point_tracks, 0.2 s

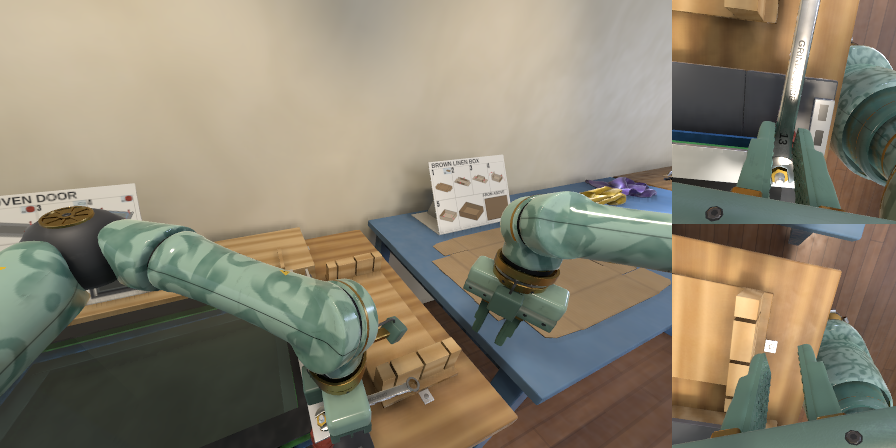R 263 182 384, 0 87 50, 69 36 -63, 24. L 11 275 336, 8 85 52, 22 50 -84, 16. Base. Head 0 30. Camera 536, 0 -87 -50
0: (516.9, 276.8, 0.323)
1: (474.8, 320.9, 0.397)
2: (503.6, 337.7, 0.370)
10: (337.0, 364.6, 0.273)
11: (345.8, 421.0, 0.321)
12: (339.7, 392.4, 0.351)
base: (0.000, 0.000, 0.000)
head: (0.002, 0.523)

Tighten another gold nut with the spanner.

0: (516.7, 276.8, 0.323)
1: (474.6, 320.9, 0.397)
2: (503.4, 337.8, 0.369)
10: (337.7, 368.9, 0.269)
11: (343.5, 420.1, 0.322)
12: (342.3, 403.1, 0.340)
